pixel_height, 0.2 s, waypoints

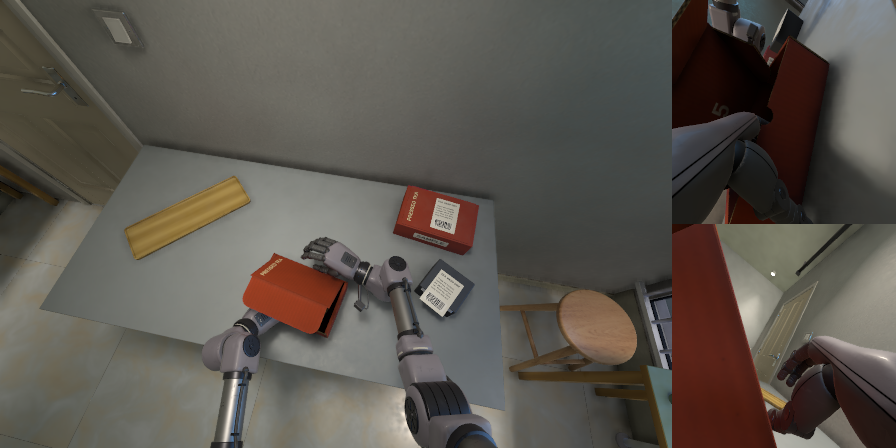R -70 794 285, -76 59 26, -49 -79 37, 39, tips 15 20 124, 23 74 125, 5 74 125, -13 75 122, -34 75 110. L -182 879 171, -14 89 44, -85 12 -51, 96, tips 15 12 123, 26 -106 124, 5 -107 125, -16 -106 122, -40 -101 104. Base. Head 0 63. Camera 905, 0 89 45, 100 0 0

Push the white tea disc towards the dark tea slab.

R311261106500500500515t498485500i500500500m500501500r500500500l500500500 L273308022499500501491t500500500i499512503m500500500r500500500l500498500 B500500500
